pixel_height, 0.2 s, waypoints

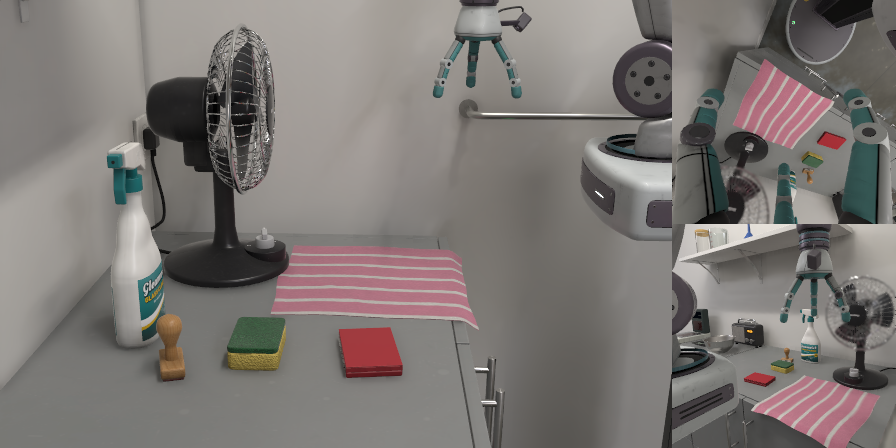R 219 205 1315, 0 100 0, -6 0 -100, 119, tips 0 -69 123, 59 34 123, -59 34 123. Camera 504, 0 31 95, 100 0 0

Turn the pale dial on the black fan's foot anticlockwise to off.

R473095286500500500500
